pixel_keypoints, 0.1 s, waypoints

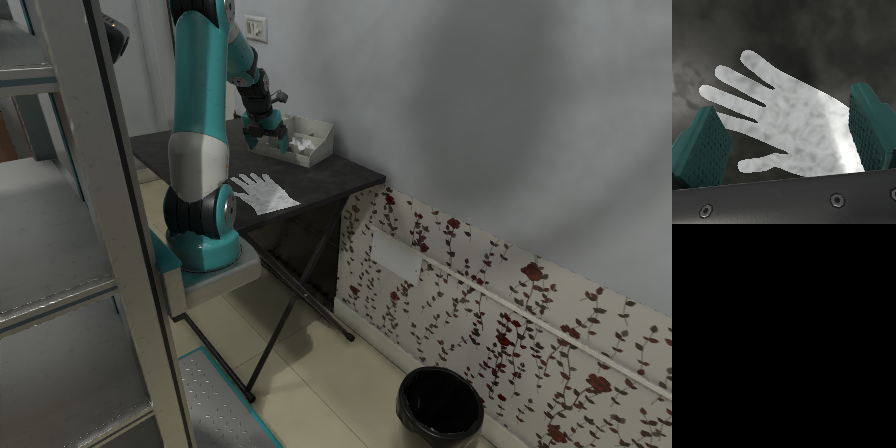R -191 -225 1132, 9 67 74, 94 18 -27, 88. Camera 1251, 5 -86 -51

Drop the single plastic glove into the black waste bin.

R416333480413384487443397469
